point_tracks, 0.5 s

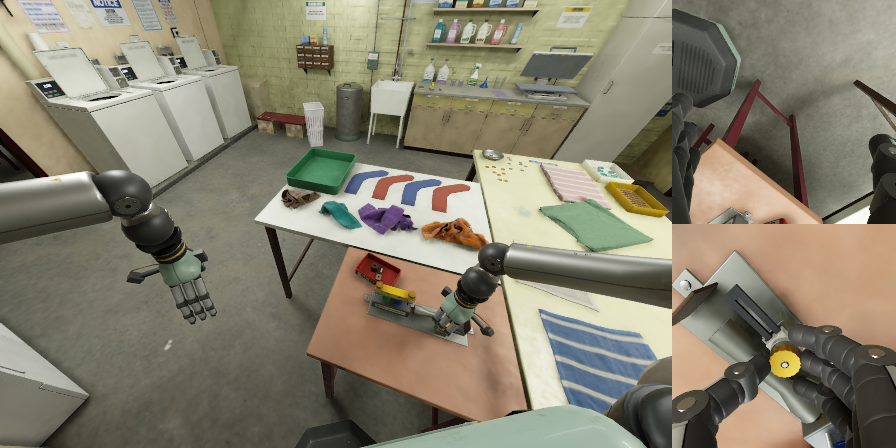R 354 314 716, 0 73 68, -84 37 -40, 19, tips 0 -19 145, 23 12 145, 0 18 147, -23 13 146. L -351 170 583, 0 72 69, -41 -63 66, 126, tips 0 76 145, 23 -74 147, 0 -74 147, -23 -74 147. Base. Camera 1656, 0 -73 -69
0: (460.2, 303.0, 0.634)
1: (449.5, 317.9, 0.724)
2: (441.7, 324.6, 0.708)
3: (0.000, -0.019, 0.145)
4: (0.023, 0.012, 0.145)
5: (0.000, 0.018, 0.147)
6: (-0.023, 0.013, 0.146)
10: (177.7, 260.2, 0.500)
11: (200.0, 266.8, 0.631)
12: (200.6, 313.3, 0.535)
13: (0.000, 0.076, 0.145)
14: (0.023, -0.074, 0.147)
15: (0.000, -0.074, 0.147)
16: (-0.023, -0.074, 0.147)
base: (0.000, 0.000, 0.000)

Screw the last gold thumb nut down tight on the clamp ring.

0: (459.8, 302.9, 0.633)
1: (449.6, 323.0, 0.711)
2: (441.5, 319.4, 0.720)
3: (0.000, -0.018, 0.145)
4: (0.023, 0.014, 0.146)
5: (0.000, 0.012, 0.145)
6: (-0.023, 0.015, 0.146)
10: (177.7, 260.2, 0.500)
11: (200.0, 266.8, 0.631)
12: (200.6, 313.4, 0.535)
